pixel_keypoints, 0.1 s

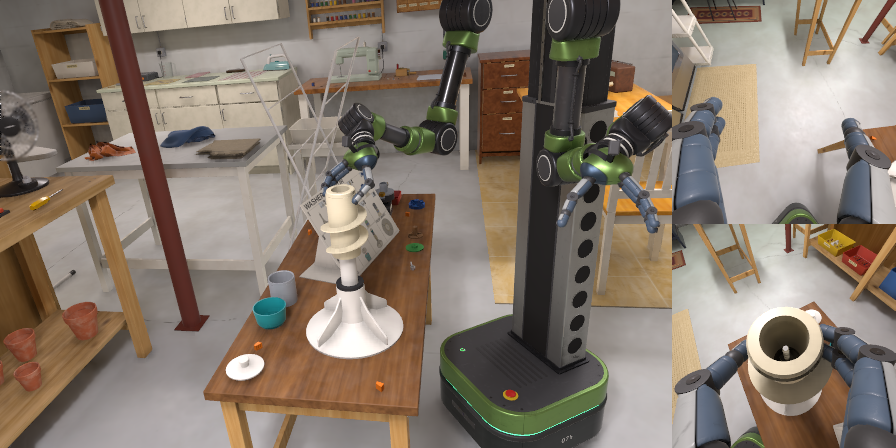R 16 -69 1283, -42 86 -29, -79 -19 58, 67, tips 0 -41 145, 12 43 146, -12 43 146. L 498 -5 953, -21 90 -39, -92 -4 40, 126, tips 0 75 145, 12 -74 147, -12 -74 147. Base. Camera 852, -10 -91 -41

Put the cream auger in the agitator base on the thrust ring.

R527427517520491521497483514t500539488i500466493m500466493 L767412500 B500500500
